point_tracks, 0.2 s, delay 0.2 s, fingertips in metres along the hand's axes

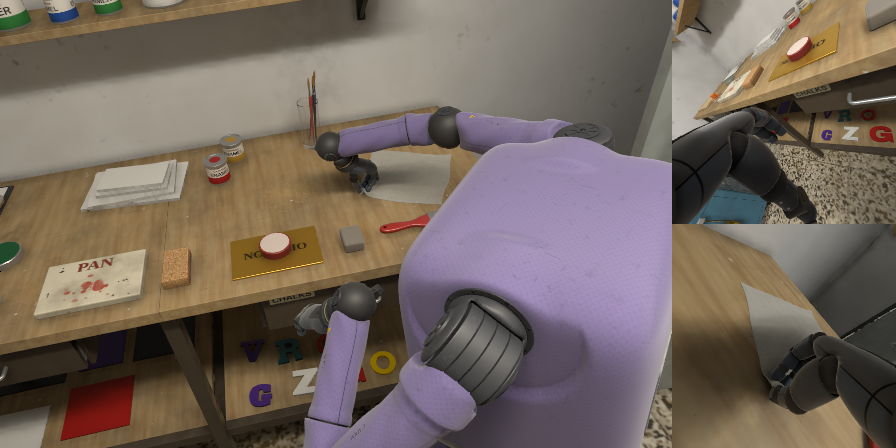R 75 -102 1459, 7 76 65, 87 -36 33, 5, tips 16 29 106, 26 49 106, 7 49 106. L -24 228 1067, 9 76 64, 82 30 -48, 83, tips 17 11 104, 26 -92 107, 7 -92 107. Camera 881, -9 -76 -64
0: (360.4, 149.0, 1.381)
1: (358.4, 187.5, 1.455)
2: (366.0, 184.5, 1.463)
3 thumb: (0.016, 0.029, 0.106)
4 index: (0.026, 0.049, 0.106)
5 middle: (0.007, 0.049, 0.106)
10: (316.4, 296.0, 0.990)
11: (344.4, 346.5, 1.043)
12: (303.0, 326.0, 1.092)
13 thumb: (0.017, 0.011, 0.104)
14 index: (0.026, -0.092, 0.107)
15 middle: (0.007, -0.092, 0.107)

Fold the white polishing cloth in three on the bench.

0: (361.7, 150.1, 1.385)
1: (360.6, 188.2, 1.459)
2: (366.8, 185.7, 1.465)
3 thumb: (0.016, 0.038, 0.105)
4 index: (0.026, 0.042, 0.106)
5 middle: (0.007, 0.042, 0.106)
10: (316.6, 295.8, 0.991)
11: (344.4, 346.3, 1.043)
12: (303.0, 325.7, 1.092)
